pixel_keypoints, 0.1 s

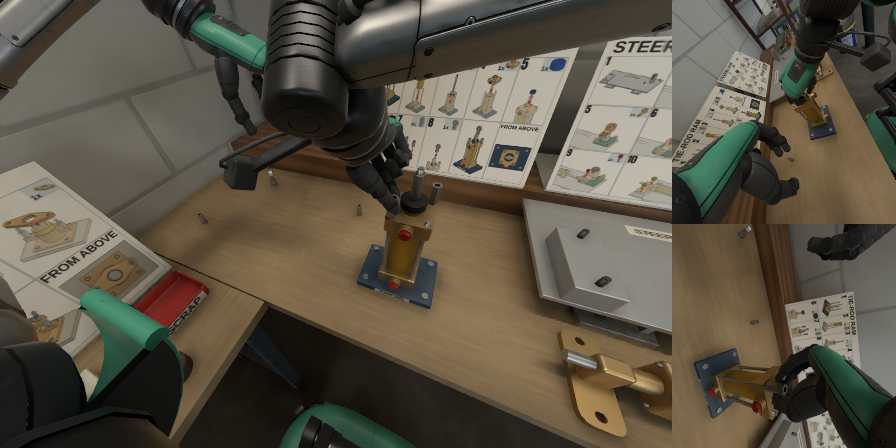R 80 -35 325, 57 62 54, -3 -65 76, 16, tips 15 31 124, 24 62 125, 6 63 126, -9 40 63, -22 39 56. L -109 -156 355, 8 70 71, -100 1 10, 40, tips 15 -20 125, 23 -74 125, 6 -75 126, -10 -41 66, -22 -39 60. Base. Head 24 36. Camera 1256, -7 -70 -71

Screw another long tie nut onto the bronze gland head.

R517377406562471508548456489t500501500i500500500r500500501l500500501 L402202501412354502451351500t500500500i500500501r500500500l500499500 B500500500
